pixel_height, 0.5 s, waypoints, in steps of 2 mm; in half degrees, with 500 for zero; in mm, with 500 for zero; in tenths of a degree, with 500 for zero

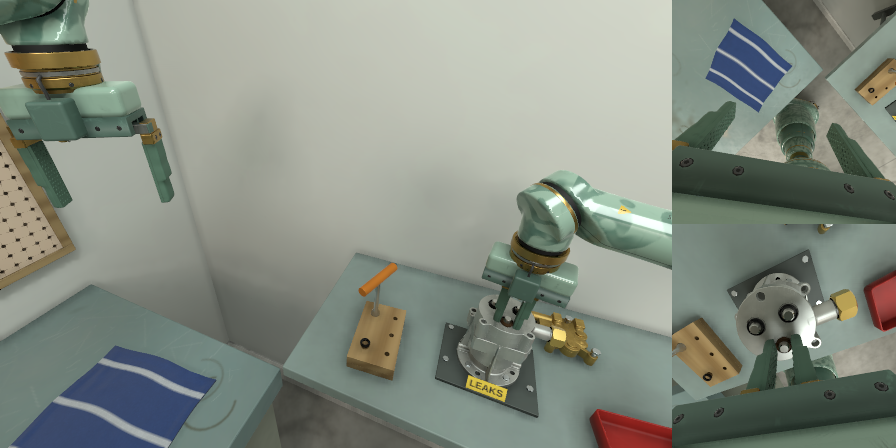R 284 407 354, 0 100 0, 83 0 -57, 18. L -269 173 340, 0 100 0, 99 0 11, 110. Base. Camera 1412, 0 54 84, 100 0 0

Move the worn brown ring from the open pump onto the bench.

R510312507500500500482 L112192620 B500500500
